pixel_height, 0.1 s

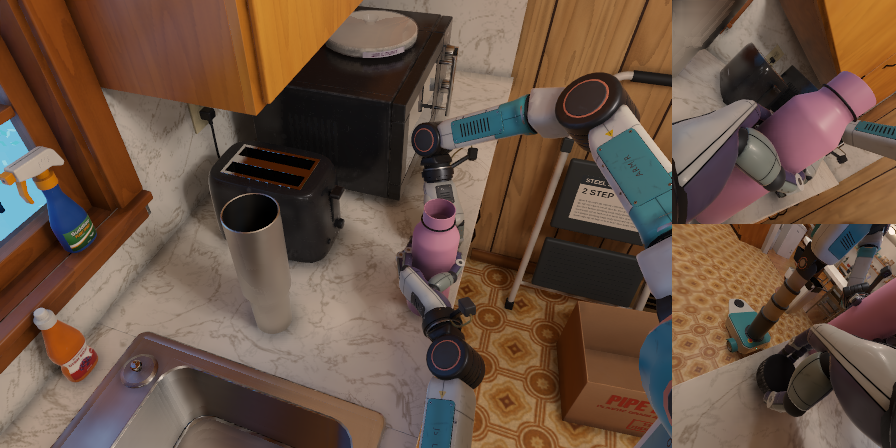R 209 777 738, 0 100 0, 16 0 -99, 49, tips 15 13 123, 25 77 123, 6 77 123, -9 30 74, -17 31 64. L 154 669 605, 48 0 88, 88 0 -48, 66, tips 16 -9 122, 21 -94 121, 4 -85 122, -12 -89 119, -28 -97 101. Camera 809, -3 70 71, 100 4 0

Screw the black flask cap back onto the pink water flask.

R448225071500498500485t505550479i496471493m499471489r500499496l501499496 L435250140500500500485t504449482i499523501m501520496r500508500l499499499
